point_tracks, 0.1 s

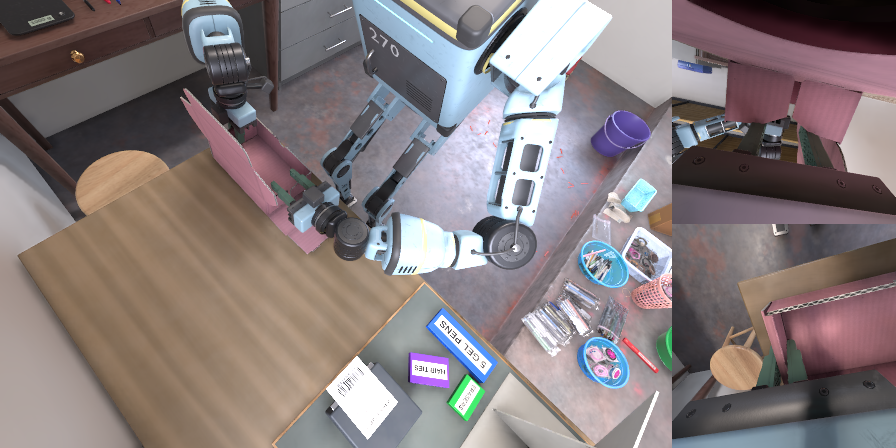R -248 -221 809, -16 44 88, 69 69 -22, 10. L -115 -98 731, -70 -63 34, -71 57 -40, 44. Base. Camera 1448, 15 -44 -89
0: (230.7, 98.3, 0.703)
1: (233.0, 131.7, 0.813)
2: (240.3, 139.3, 0.806)
10: (320.5, 212.2, 0.690)
11: (273.2, 187.4, 0.718)
12: (295.2, 172.6, 0.744)
base: (0.000, 0.000, 0.000)

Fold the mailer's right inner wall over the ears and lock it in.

0: (230.4, 102.5, 0.712)
1: (232.0, 133.3, 0.824)
2: (242.3, 143.7, 0.814)
10: (320.2, 214.4, 0.698)
11: (273.3, 190.4, 0.727)
12: (295.3, 175.5, 0.754)
